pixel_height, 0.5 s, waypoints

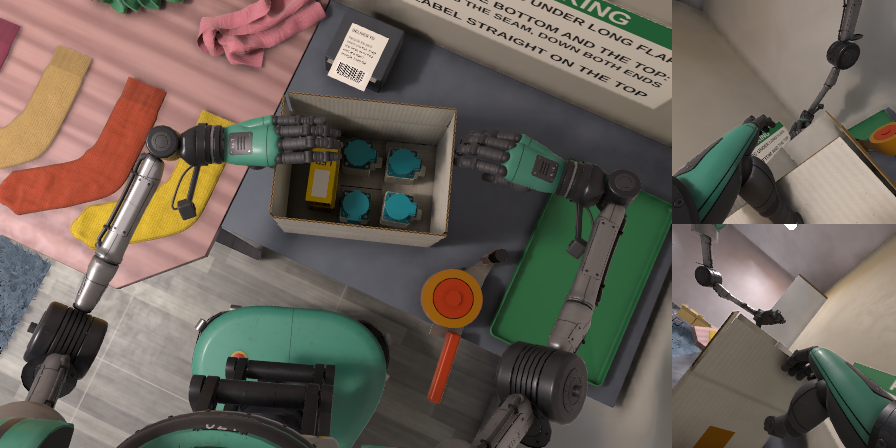R 224 1014 215, -65 73 23, -69 -68 23, 70, tips 15 5 124, 21 89 125, 4 89 125, -12 89 122, -28 91 109. L -52 974 222, 75 66 4, -66 75 6, 96, tips 15 37 106, 21 -129 107, 4 -130 108, -12 -131 104, -30 -123 86. Base. Camera 1199, -1 99 12, 100 1 0

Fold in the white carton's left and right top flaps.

R441168167494500479501t500500500i500500500m500500500r500500500l500501500 L311160221500500502500t499499500i500500500m500500500r500500500l499498498 B500500500
